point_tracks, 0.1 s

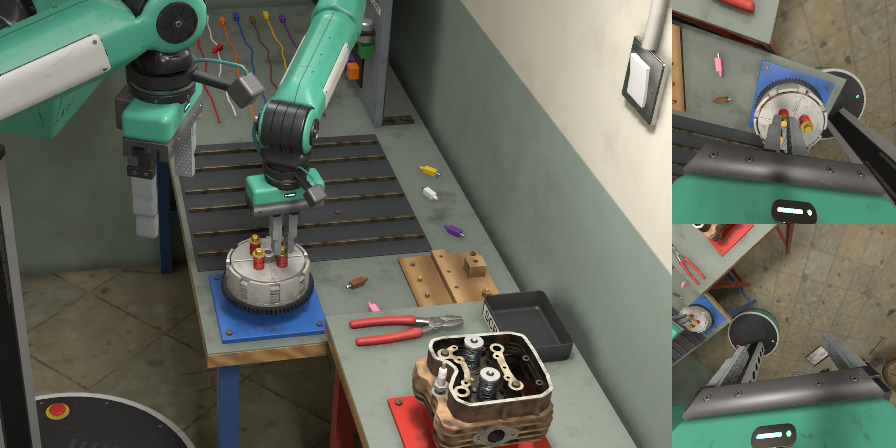R -176 -31 1162, -6 82 56, -20 54 -82, 110. L -83 32 1739, -6 83 55, -94 14 -31, 9. Base. Camera 1138, 5 -83 -56
0: (162.0, 89.6, 1.094)
1: (184.9, 161.5, 1.215)
2: (144.3, 227.0, 1.109)
10: (284.5, 177.9, 1.673)
11: (272.4, 245.2, 1.735)
12: (290.5, 242.5, 1.744)
base: (0.000, 0.000, 0.000)

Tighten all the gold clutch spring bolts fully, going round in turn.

0: (162.3, 89.5, 1.094)
1: (185.0, 161.4, 1.215)
2: (144.5, 226.8, 1.109)
10: (284.7, 179.2, 1.674)
11: (275.7, 245.9, 1.737)
12: (288.0, 244.1, 1.744)
